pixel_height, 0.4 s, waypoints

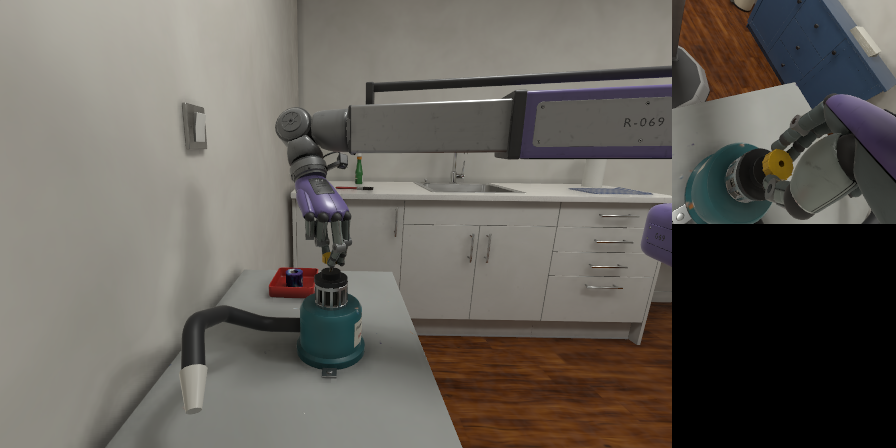R -7 182 530, -2 100 4, 47 5 -88, 22, tips 16 30 121, 24 67 123, 6 67 122, -8 28 65, -17 31 57. Base. Camera 361, 0 23 97, 100 -1 0

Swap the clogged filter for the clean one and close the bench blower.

R330259171500491500485t501516495i499492498m500491497r500500499l501500501 B500500500
